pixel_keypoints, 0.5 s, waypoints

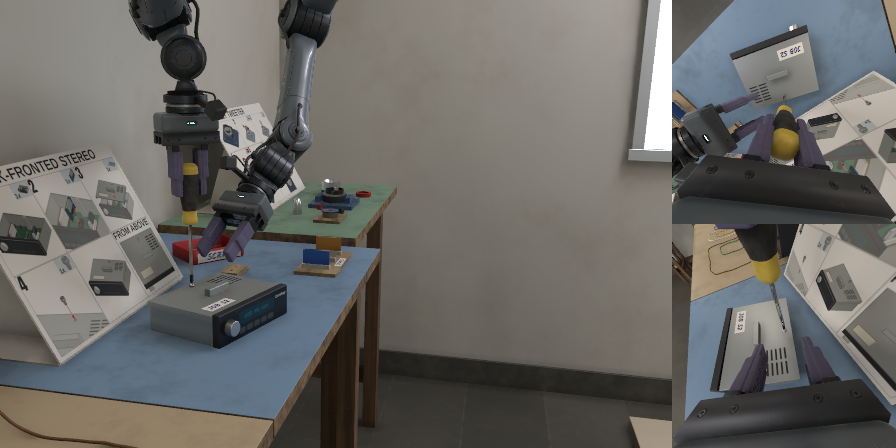R -209 45 1262, -41 73 -55, -87 -13 48, 50. L -242 -60 1178, -1 97 23, -85 11 -51, 30. Base. Camera 1262, 1 -97 -23

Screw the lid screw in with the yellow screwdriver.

L351342501348450511359451490 B500500500
